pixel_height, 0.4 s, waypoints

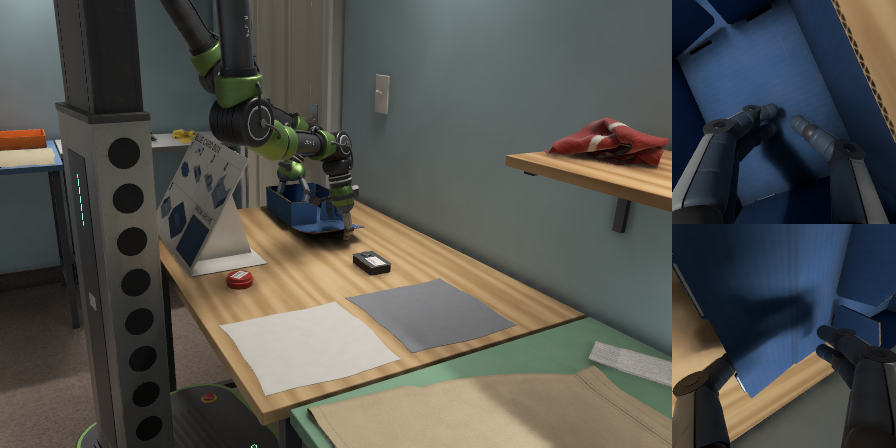R 24 496 1489, -1 86 50, -38 -47 80, 72, tips 0 -45 145, 12 44 146, -12 43 146. L -115 510 1689, 13 89 -43, -98 18 8, 13, tips 0 15 145, 12 -15 146, -12 -14 146. Base. Camera 537, 1 32 95, 100 -3 0

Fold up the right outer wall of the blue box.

R339223042500500500499t500500500i500500500m500500500 L294210015500500500501t500500500i500500500m500500500 B500500500
